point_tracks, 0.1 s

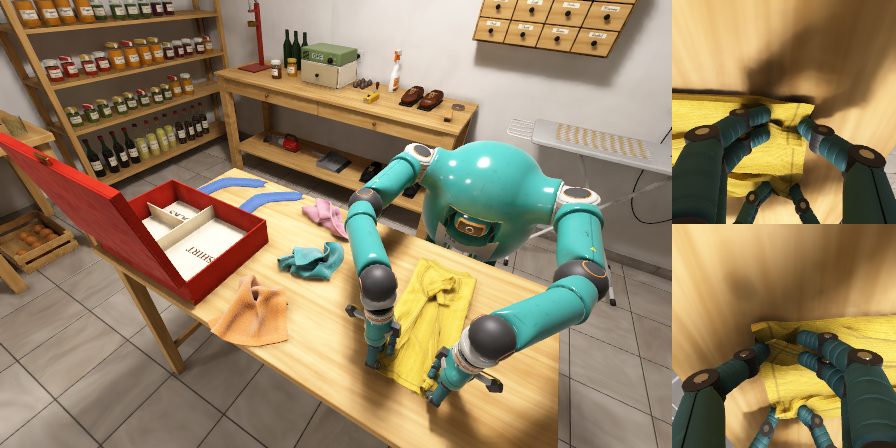R 105 306 732, 11 82 56, 52 -52 67, 26, tips 0 -22 146, 12 20 147, -12 21 147. L 213 351 686, -19 70 69, -52 53 -67, 26, tips 0 22 146, 12 -20 146, -12 -21 147. Base. Camera 714, 5 -78 -63
0: (378.8, 321.2, 0.666)
1: (376.2, 363.0, 0.717)
2: (384.5, 347.2, 0.748)
3: (0.000, -0.022, 0.146)
4: (0.012, 0.020, 0.147)
5: (-0.012, 0.021, 0.147)
10: (458.8, 362.9, 0.603)
11: (429.9, 393.9, 0.670)
12: (436.3, 375.5, 0.701)
13: (0.000, 0.022, 0.146)
14: (0.012, -0.020, 0.146)
15: (-0.012, -0.021, 0.147)
base: (0.000, 0.000, 0.000)

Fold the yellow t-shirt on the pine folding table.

0: (378.6, 322.6, 0.668)
1: (376.2, 364.0, 0.719)
2: (384.3, 348.6, 0.749)
3: (0.000, -0.020, 0.146)
5: (-0.012, 0.019, 0.147)
10: (458.3, 364.0, 0.604)
11: (429.4, 394.6, 0.672)
12: (435.7, 376.6, 0.702)
13: (0.000, 0.020, 0.146)
14: (0.012, -0.020, 0.147)
15: (-0.012, -0.019, 0.147)
base: (0.000, 0.000, 0.001)
